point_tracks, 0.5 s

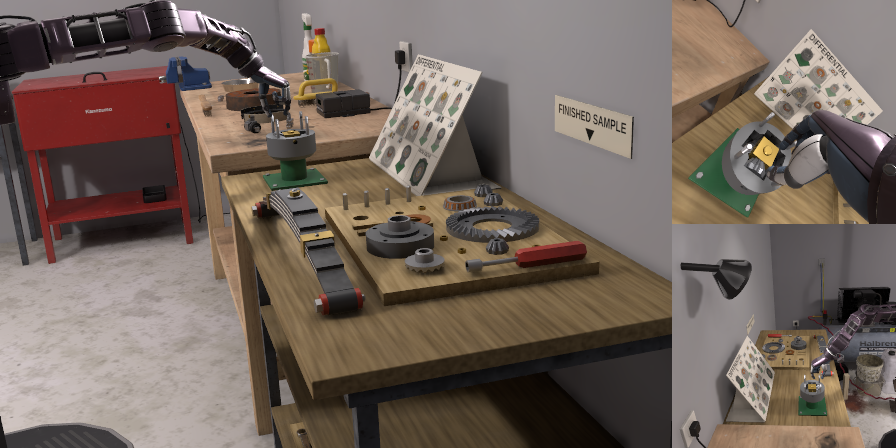R -142 -271 1977, 7 95 31, 97 -14 20, 15, tips 13 20 105, 13 60 106, 5 36 62, -9 34 56, -18 33 50. Base. Camera 514, -7 -95 -31
0: (271.5, 60.7, 1.940)
1: (269.1, 111.7, 1.973)
2: (283.5, 110.0, 1.980)
3: (0.013, 0.020, 0.105)
4: (0.013, 0.060, 0.106)
5: (0.005, 0.036, 0.062)
6: (-0.009, 0.034, 0.056)
7: (-0.018, 0.033, 0.050)
base: (0.000, 0.000, 0.000)

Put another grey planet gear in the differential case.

0: (271.5, 60.7, 1.940)
1: (259.9, 112.7, 1.969)
2: (292.6, 109.0, 1.985)
3: (0.013, -0.010, 0.103)
4: (0.012, 0.089, 0.104)
5: (0.005, 0.037, 0.062)
6: (-0.009, 0.034, 0.055)
